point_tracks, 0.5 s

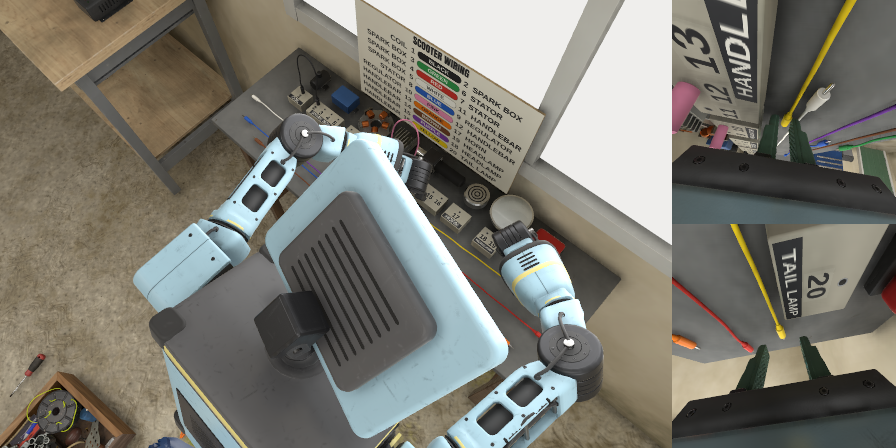R 494 180 1133, 55 69 48, 67 -70 25, 44. L 103 -128 1335, -41 -7 91, -67 70 -25, 16. Base. Camera 1189, -10 -41 -91
0: (527.2, 266.7, 1.076)
1: (537.7, 309.8, 1.125)
2: (553.0, 289.8, 1.141)
10: (394.7, 175.8, 1.226)
11: (368.0, 181.1, 1.331)
12: (376.4, 172.4, 1.340)
base: (0.000, 0.000, 0.000)

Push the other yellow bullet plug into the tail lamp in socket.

0: (527.2, 266.6, 1.076)
1: (537.7, 309.8, 1.125)
2: (553.0, 289.8, 1.141)
10: (394.6, 176.5, 1.228)
11: (369.9, 179.6, 1.335)
12: (374.6, 174.7, 1.340)
